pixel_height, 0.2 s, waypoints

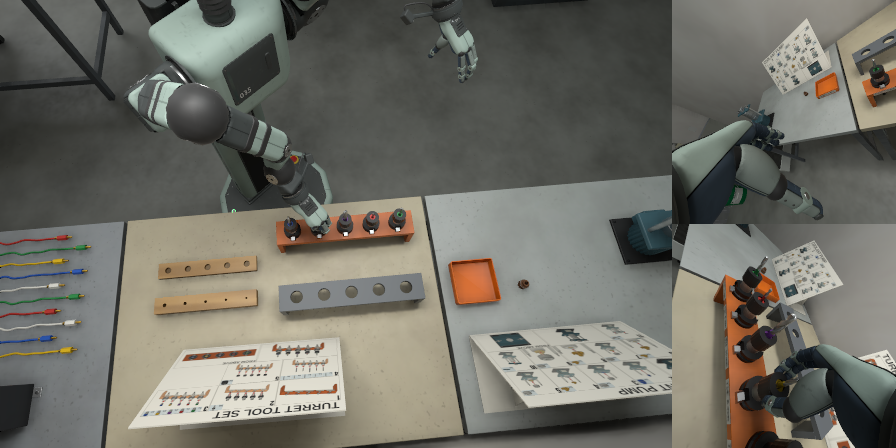R -51 939 345, 0 100 1, 71 0 -71, 27, tips 13 20 104, 20 60 105, 5 59 105, -8 35 48. L 263 733 663, 0 100 0, -71 0 71, 81, tips 13 10 103, 18 -89 104, 3 -89 105, -11 -90 102. Base. Camera 1087, 0 94 34, 100 0 0

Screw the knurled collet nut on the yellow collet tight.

R317220148499546501486t502516496i499492498m500492498r500500500 L446065354500500500500 B500500500
